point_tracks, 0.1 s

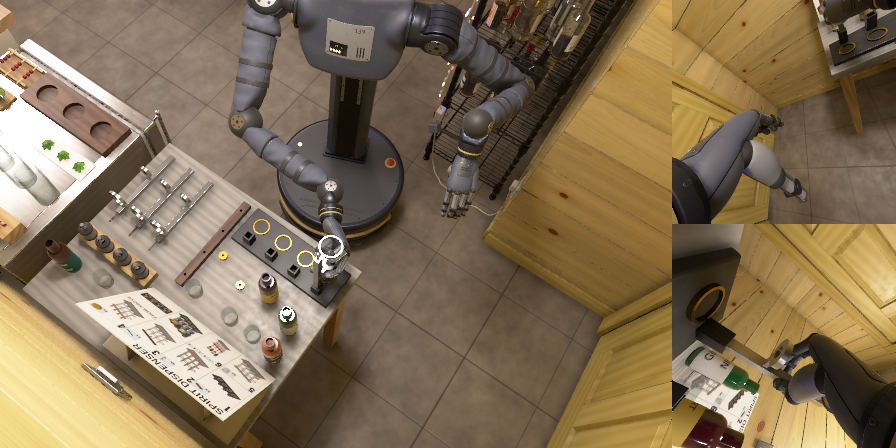R -43 120 1390, -58 74 -35, 82 54 -21, 9, tips 16 35 124, 24 59 125, 7 59 125, -10 41 57, -21 38 54. L 307 -80 1503, -4 42 91, 21 -88 42, 96, tips 15 12 123, 21 -106 124, 4 -106 125, -13 -107 122, -28 -104 102. Base. Camera 1463, 4 -42 -91
0: (345.1, 235.2, 1.432)
1: (313.2, 267.5, 1.393)
2: (322.6, 273.9, 1.387)
3: (0.016, 0.035, 0.124)
4: (0.024, 0.059, 0.125)
5: (0.007, 0.059, 0.125)
6: (-0.010, 0.041, 0.057)
7: (-0.021, 0.038, 0.054)
10: (458.5, 171.6, 1.394)
11: (450.2, 175.6, 1.528)
12: (444.9, 212.3, 1.479)
13: (0.015, 0.012, 0.123)
14: (0.021, -0.106, 0.124)
15: (0.004, -0.106, 0.125)
16: (-0.013, -0.107, 0.122)
17: (-0.028, -0.104, 0.102)
base: (0.000, 0.000, 0.000)

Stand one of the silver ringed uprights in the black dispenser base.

0: (345.0, 235.5, 1.433)
1: (313.2, 267.8, 1.394)
2: (322.4, 274.1, 1.388)
3: (0.016, 0.034, 0.124)
4: (0.024, 0.060, 0.125)
5: (0.007, 0.060, 0.125)
7: (-0.020, 0.038, 0.054)
10: (458.4, 171.7, 1.394)
11: (450.1, 175.7, 1.528)
12: (444.8, 212.4, 1.479)
